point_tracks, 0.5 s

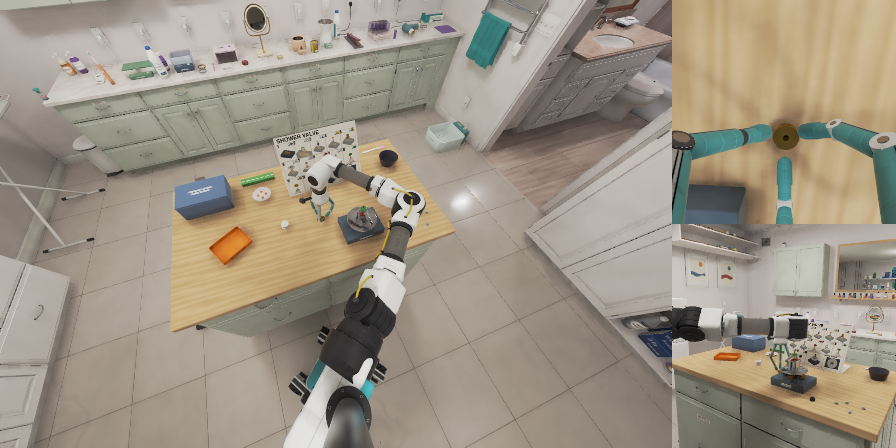R -69 -37 1116, 0 52 85, 11 -85 52, 30, tips 0 -20 199, 19 11 199, -19 12 199. Base. Head -59 58. Camera 1838, 0 -52 -85
0: (319.6, 201.0, 1.014)
1: (320.3, 219.8, 1.103)
2: (321.8, 211.5, 1.129)
3: (0.000, -0.020, 0.199)
4: (0.019, 0.011, 0.199)
5: (-0.019, 0.012, 0.199)
base: (0.000, 0.000, 0.000)
head: (-1.025, 1.014)

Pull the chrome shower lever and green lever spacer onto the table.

0: (326.4, 185.5, 0.912)
1: (324.6, 209.3, 0.996)
2: (329.5, 197.2, 1.032)
3: (0.000, -0.032, 0.200)
4: (0.028, 0.016, 0.199)
5: (-0.028, 0.016, 0.199)
